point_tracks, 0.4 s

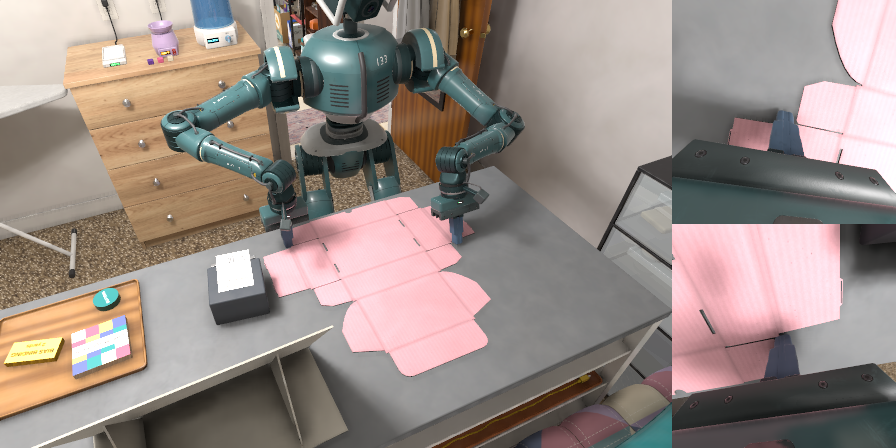R -125 47 1148, 2 74 67, -92 28 -27, 0. L 311 37 1133, 16 91 38, -92 28 -26, 0. Base. Camera 805, -3 -75 -66
0: (282.2, 205.4, 1.068)
1: (290.6, 239.9, 1.151)
2: (283.3, 242.1, 1.145)
10: (453.2, 193.7, 1.087)
11: (452.7, 238.6, 1.130)
12: (459.4, 236.3, 1.136)
base: (0.000, 0.000, 0.000)

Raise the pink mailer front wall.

0: (307.8, 202.3, 1.075)
1: (314.7, 236.7, 1.158)
2: (307.5, 238.9, 1.152)
10: (477.5, 192.8, 1.089)
11: (475.9, 237.5, 1.133)
12: (482.5, 235.3, 1.138)
base: (0.000, 0.000, 0.001)
